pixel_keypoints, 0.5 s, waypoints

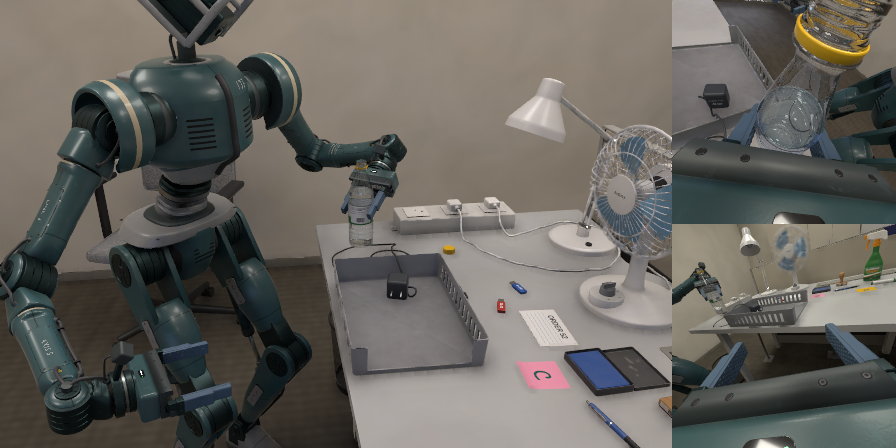R -199 232 924, 88 -14 46, 48 36 -80, 110. L 53 -32 1387, -44 77 -46, -86 -20 47, 60. Camera 1443, -1 -91 -41

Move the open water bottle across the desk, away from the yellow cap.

R298744500 L534452511499502513523511514
